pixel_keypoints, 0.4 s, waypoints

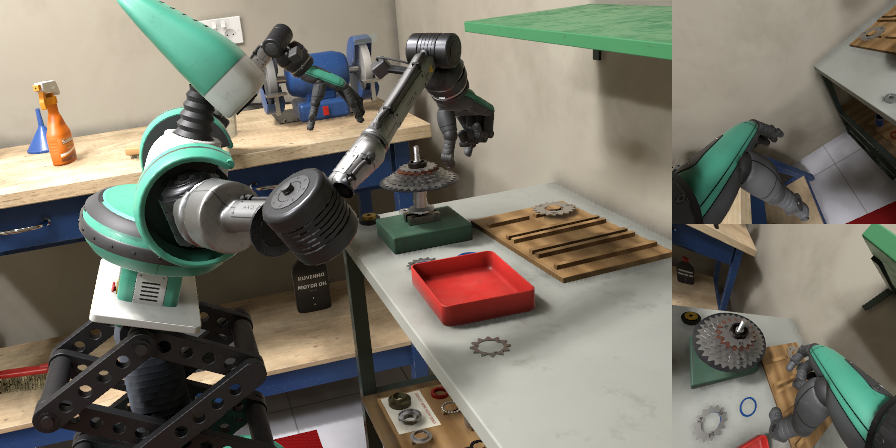R 205 -106 1236, 11 94 34, 53 -34 78, 38, tips 15 10 115, 15 83 115, 6 44 74, -10 40 66, -21 39 59. L -1 -236 1712, 12 94 32, -97 18 -18, 96, tips 15 12 123, 21 -106 124, 4 -106 125, -13 -107 122, -28 -104 102. Base. Camera 1315, -12 -94 -32

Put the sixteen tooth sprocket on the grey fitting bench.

R584259550581368547598355548t500499500i499500500m500500500r500500500l500500500 L492267500474352500523340500 B500500500
